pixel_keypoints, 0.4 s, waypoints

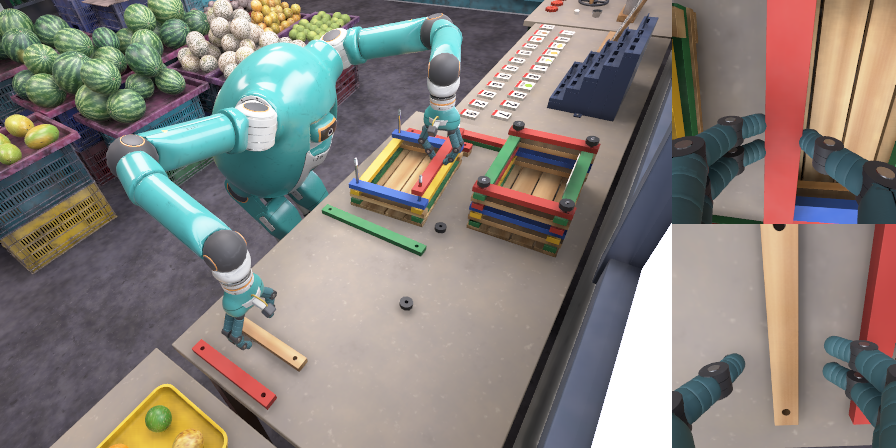R -166 213 865, 9 71 69, -57 61 -55, 61, tips 0 -40 145, 12 39 146, -12 39 147. L 276 -181 1099, 13 72 68, -85 -27 45, 22, tips 0 19 145, 12 -20 146, -12 -20 146. Base. Camera 1585, -10 -71 -69

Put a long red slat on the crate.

R406599500432631498408670502t500500500i500500500m500499500 L603354523597411518606414524t500481492i500517494m500517494 B500500500
